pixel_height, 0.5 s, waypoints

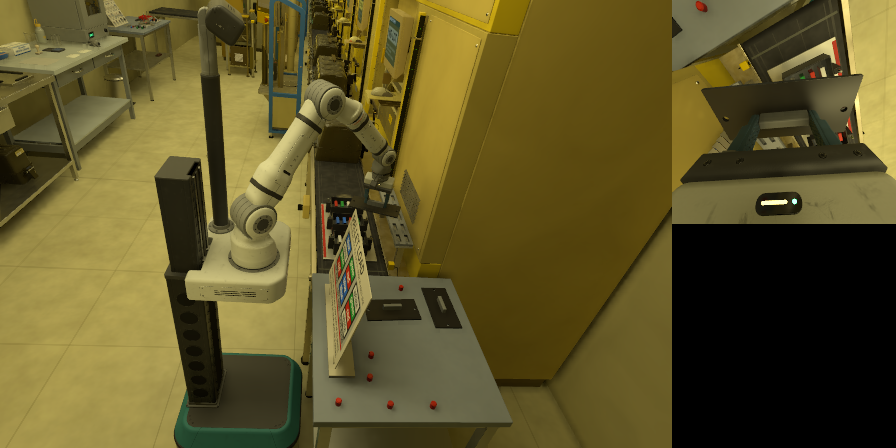R 245 789 1344, 4 99 14, -96 0 29, 69. Base. Camera 1048, 6 56 83, 99 -10 0

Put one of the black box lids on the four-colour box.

R364178284485500504489 B500500500
